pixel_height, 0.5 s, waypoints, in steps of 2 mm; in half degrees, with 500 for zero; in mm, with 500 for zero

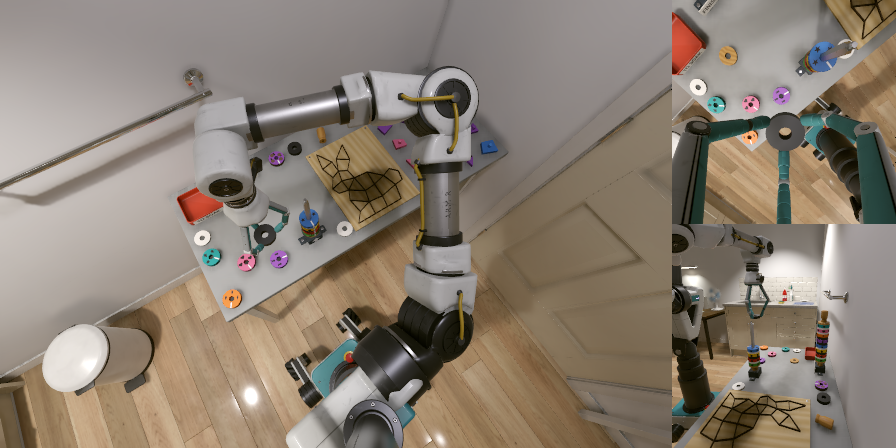R -167 692 242, -1 100 0, 77 0 -64, 44, tips 0 -26 198, 25 15 199, -26 15 199. Camera 1721, 0 93 36, 100 0 0

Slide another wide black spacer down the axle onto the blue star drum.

R302194526500501500485t500510498i484491495m516492496
